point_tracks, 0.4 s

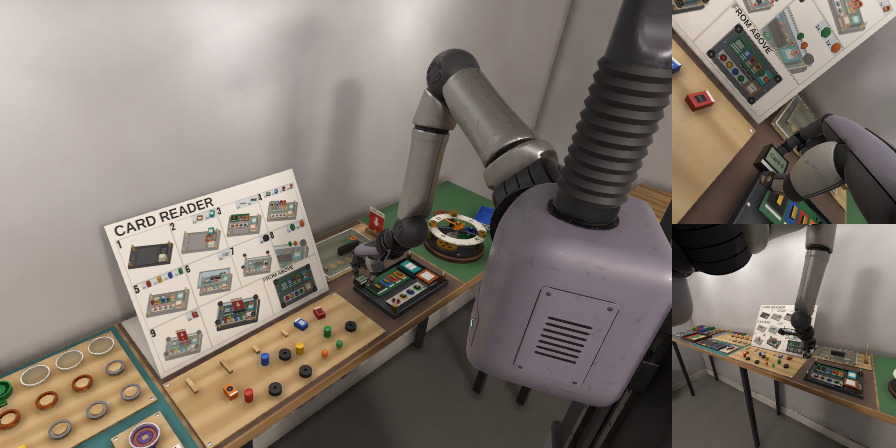R 61 124 1067, -6 85 52, -67 -43 61, 11, tips 13 23 104, 14 56 106, 5 38 53, -8 36 47. Base. Camera 724, 6 -85 -52
0: (367.1, 233.3, 1.004)
1: (366.7, 281.1, 1.057)
2: (356.9, 274.2, 1.076)
3: (0.013, 0.023, 0.104)
4: (0.014, 0.056, 0.106)
5: (0.005, 0.038, 0.053)
6: (-0.008, 0.036, 0.047)
base: (0.000, 0.000, 0.000)

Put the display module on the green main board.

0: (383.3, 234.4, 1.061)
1: (380.9, 278.6, 1.118)
2: (374.7, 274.5, 1.130)
3: (0.014, 0.039, 0.100)
4: (0.015, 0.040, 0.100)
5: (0.005, 0.037, 0.053)
6: (-0.008, 0.035, 0.047)
